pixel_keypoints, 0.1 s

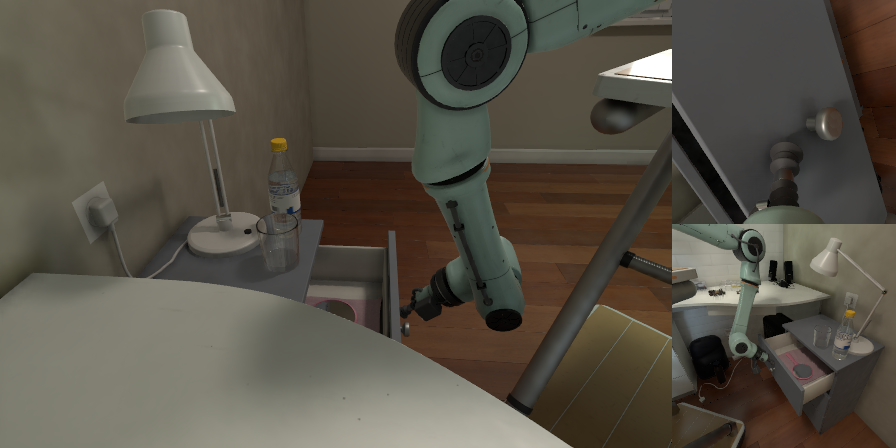R 124 170 723, -64 52 56, 70 70 15, 40. Camera 1064, -3 -85 -53

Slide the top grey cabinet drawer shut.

R589589509530613504551644506
